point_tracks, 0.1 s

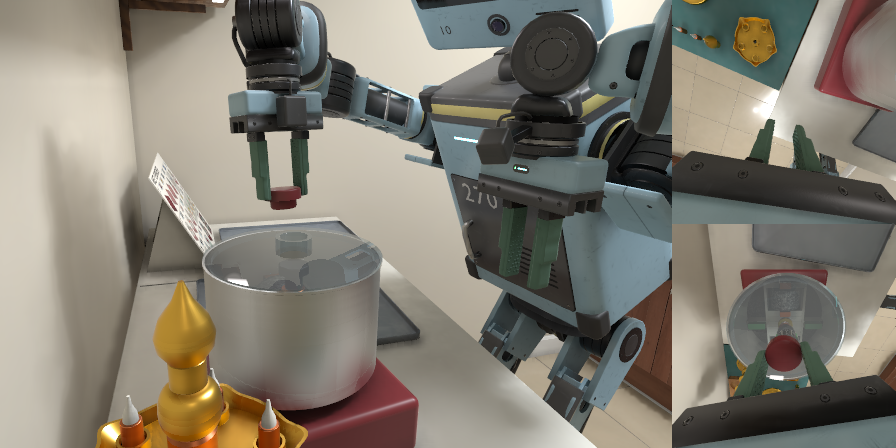R -70 -46 621, 5 98 18, 78 -15 60, 45. L 194 47 493, -3 96 28, -46 -26 85, 27. Base. Camera 1261, 2 -96 -28
0: (274.5, 92.4, 0.600)
1: (259.4, 190.1, 0.602)
2: (302.1, 184.8, 0.641)
10: (539.7, 152.6, 0.459)
11: (505.6, 261.4, 0.513)
12: (541.7, 276.8, 0.473)
base: (0.000, 0.000, 0.000)

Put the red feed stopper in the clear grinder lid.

0: (279.8, 101.0, 0.595)
1: (268.0, 198.9, 0.600)
2: (304.2, 193.9, 0.633)
10: (539.8, 152.7, 0.459)
11: (505.6, 261.5, 0.512)
12: (541.7, 276.9, 0.473)
